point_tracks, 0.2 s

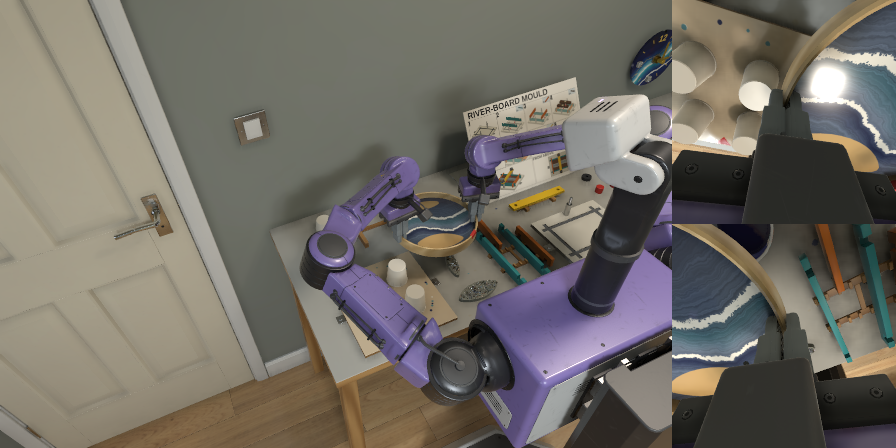R 378 -24 1263, 9 72 68, 99 -11 -2, 7. L 170 31 1235, 10 72 68, 88 -38 27, 5. Base. Camera 1842, -10 -72 -69
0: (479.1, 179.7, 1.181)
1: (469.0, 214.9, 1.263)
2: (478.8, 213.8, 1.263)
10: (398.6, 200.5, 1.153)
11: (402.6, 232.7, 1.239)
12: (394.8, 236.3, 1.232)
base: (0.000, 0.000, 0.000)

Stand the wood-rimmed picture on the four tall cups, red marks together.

0: (471.3, 193.4, 1.148)
1: (462.5, 228.3, 1.231)
2: (470.2, 228.1, 1.228)
10: (385.3, 207.8, 1.140)
11: (389.9, 240.5, 1.224)
12: (382.8, 242.9, 1.220)
